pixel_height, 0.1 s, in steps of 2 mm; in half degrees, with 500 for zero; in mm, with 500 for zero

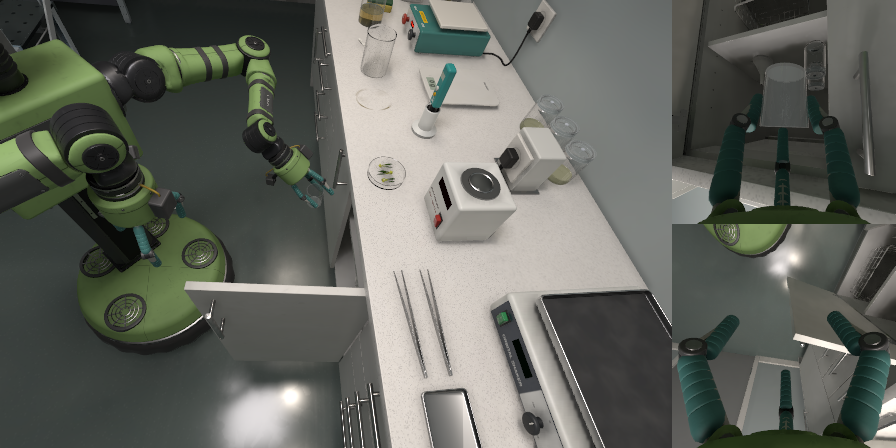R -254 545 297, 0 100 0, 64 0 77, 102. L 50 743 564, 71 69 -18, -12 37 92, 54. Camera 1514, 10 84 53, 99 -12 0

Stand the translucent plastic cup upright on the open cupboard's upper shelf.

R155237480 L320196380500500500498
